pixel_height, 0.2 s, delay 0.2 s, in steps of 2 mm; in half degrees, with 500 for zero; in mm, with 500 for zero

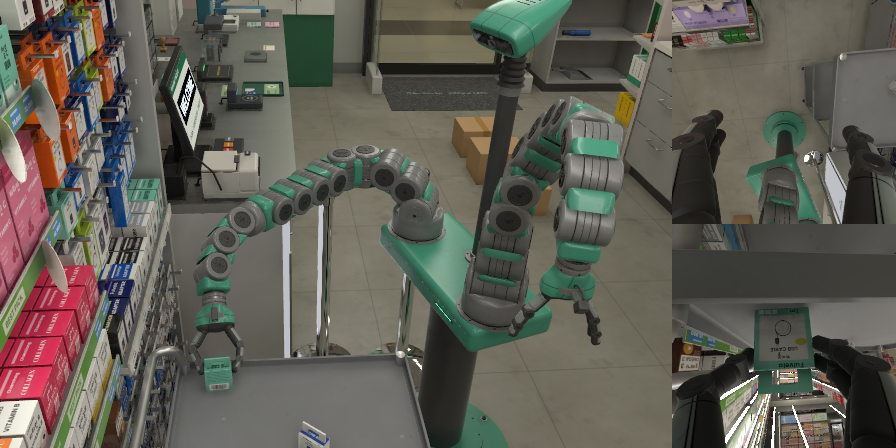R -244 1088 1122, 15 56 -82, 98 0 18, 58, tips 0 -38 146, 12 37 147, -12 37 147. L 431 792 927, 0 100 0, -100 0 4, 126, tips 0 75 145, 12 -74 147, -12 -74 147. Camera 1953, 2 52 85, 100 -3 0

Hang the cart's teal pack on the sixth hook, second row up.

R217361440500500500484t500509499i500492499m500492499
